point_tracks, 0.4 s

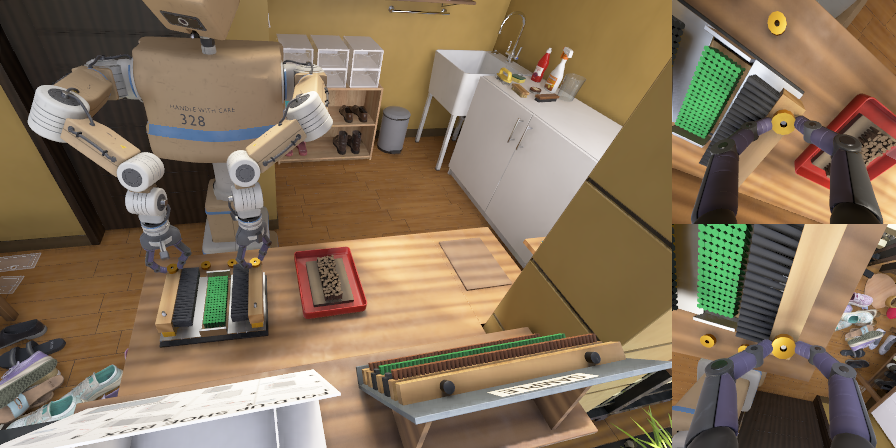R -453 118 953, -8 73 68, -90 24 -37, 22, tips 0 -20 146, 0 19 146. L -232 105 994, -8 73 68, 67 -47 58, 22, tips 0 19 146, 0 -20 146. Base. Camera 1689, 8 -73 -68
0: (159.2, 235.2, 0.872)
1: (178.8, 263.7, 0.961)
2: (162.4, 268.1, 0.946)
3: (0.000, -0.020, 0.146)
4: (0.000, 0.019, 0.146)
10: (250.5, 229.6, 0.913)
11: (259.9, 255.8, 1.007)
12: (248.2, 263.5, 0.982)
13: (0.000, 0.019, 0.146)
14: (0.000, -0.020, 0.146)
base: (0.000, 0.000, 0.000)

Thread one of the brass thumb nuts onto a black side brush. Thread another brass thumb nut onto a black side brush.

0: (159.3, 235.1, 0.872)
1: (174.3, 268.1, 0.949)
2: (167.2, 263.7, 0.958)
3: (0.000, -0.008, 0.141)
4: (0.000, 0.001, 0.139)
10: (250.5, 229.7, 0.913)
11: (258.8, 260.5, 0.993)
12: (249.5, 259.0, 0.995)
13: (0.000, 0.007, 0.141)
14: (0.000, -0.001, 0.139)
